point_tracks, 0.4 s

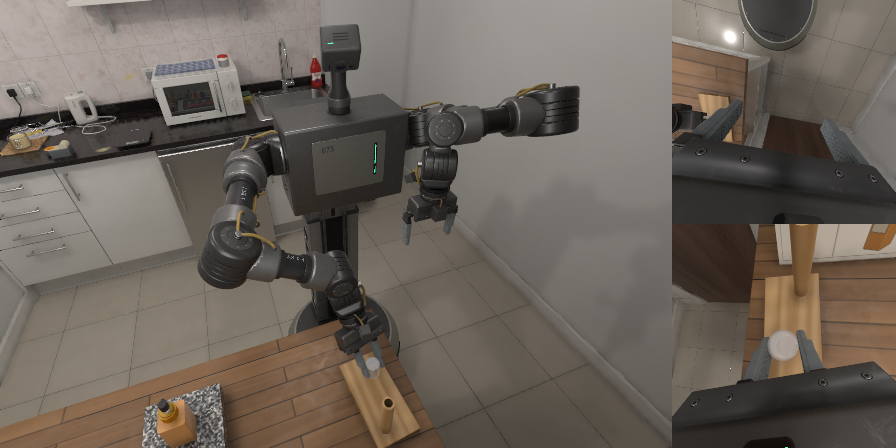R 91 351 850, 36 92 14, -82 38 -42, 35. L 240 27 915, 4 78 63, 95 -23 22, 110. Base. Camera 899, -4 -78 -63
0: (354.8, 322.8, 0.832)
1: (380.5, 359.8, 0.861)
2: (363.1, 372.3, 0.838)
10: (432.2, 195.8, 0.840)
11: (447.4, 227.6, 0.930)
12: (403.6, 239.0, 0.901)
base: (0.000, 0.000, 0.000)

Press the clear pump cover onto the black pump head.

0: (319.1, 318.0, 0.787)
1: (342.2, 362.3, 0.807)
2: (324.2, 370.4, 0.793)
10: (431.8, 195.6, 0.840)
11: (447.0, 227.4, 0.930)
12: (403.3, 238.9, 0.901)
